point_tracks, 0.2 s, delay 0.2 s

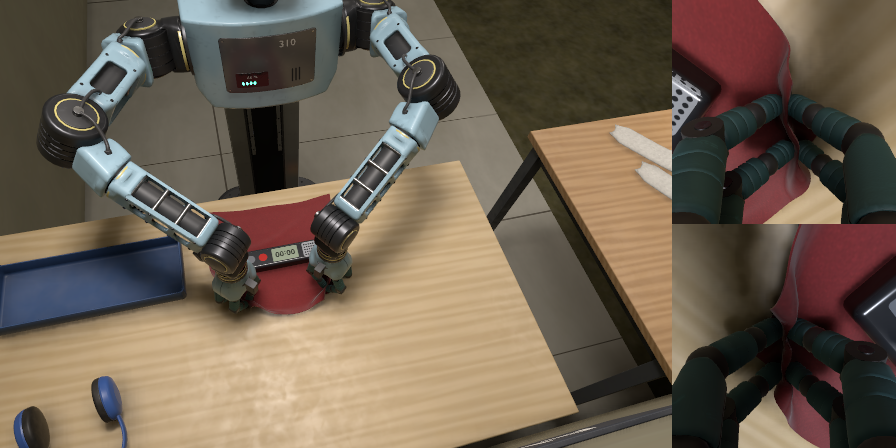R -205 153 994, -7 50 86, 51 -72 47, 0, tips 19 -7 132, 19 9 132, -19 7 132, -19 -8 132. L -18 118 1031, -7 50 86, 82 52 -23, 0, tips 19 8 131, 19 -8 131, -19 1 129, -19 16 129. Base. Camera 964, 7 -51 -86
0: (231.8, 271.6, 0.891)
1: (235.5, 298.8, 0.989)
2: (241.2, 291.3, 0.999)
3: (0.019, -0.007, 0.132)
4: (0.019, 0.009, 0.132)
5: (-0.019, 0.007, 0.132)
6: (-0.019, -0.008, 0.132)
10: (330.4, 252.4, 0.927)
11: (330.7, 279.1, 1.029)
12: (323.3, 274.1, 1.034)
13: (0.019, 0.008, 0.131)
14: (0.019, -0.008, 0.131)
15: (-0.019, 0.001, 0.129)
16: (-0.019, 0.016, 0.129)
base: (0.000, 0.000, 0.000)

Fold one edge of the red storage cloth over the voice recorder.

0: (230.0, 263.0, 0.883)
1: (235.3, 291.9, 0.981)
2: (238.5, 283.3, 0.991)
3: (0.019, 0.021, 0.114)
4: (0.019, -0.030, 0.103)
5: (-0.019, -0.031, 0.102)
6: (-0.019, 0.030, 0.103)
10: (330.5, 244.3, 0.920)
11: (329.7, 273.2, 1.020)
12: (324.2, 266.5, 1.027)
13: (0.019, -0.020, 0.114)
14: (0.019, 0.030, 0.104)
15: (-0.019, 0.030, 0.105)
16: (-0.019, -0.017, 0.110)
